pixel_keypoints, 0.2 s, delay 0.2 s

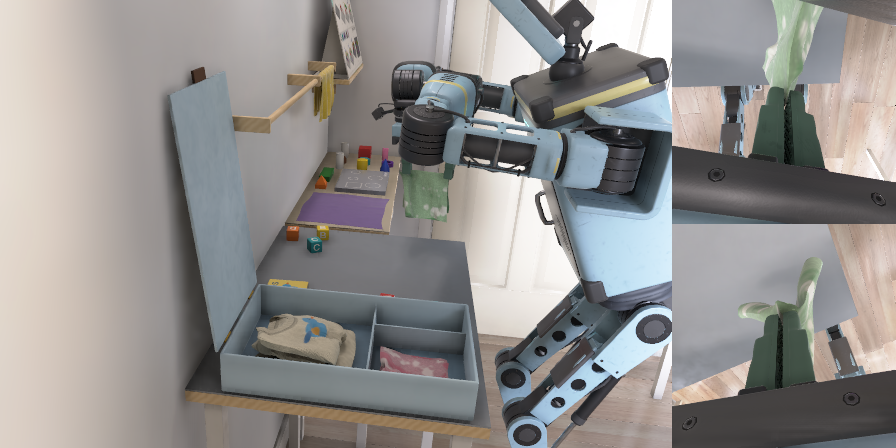R 179 -139 1483, 3 93 36, 38 -35 86, 2. L 277 -124 1447, -9 91 40, 38 -34 86, 3. Base. Camera 648, 4 -92 -38

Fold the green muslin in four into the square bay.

R573343504572414506574412501 L622349503615418505612422501 B500500500
